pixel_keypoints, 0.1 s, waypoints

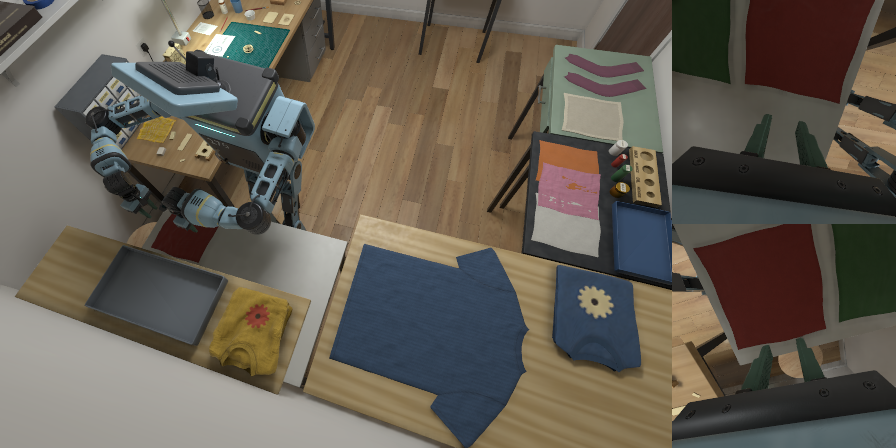R -794 -54 1441, 13 49 86, -35 83 -43, 34. L -575 6 1393, -1 45 89, 35 -83 42, 34. Base. Camera 1382, -7 -45 -89

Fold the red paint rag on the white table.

R302461549323476545316490546 L355485549369495545362512546 B500500500
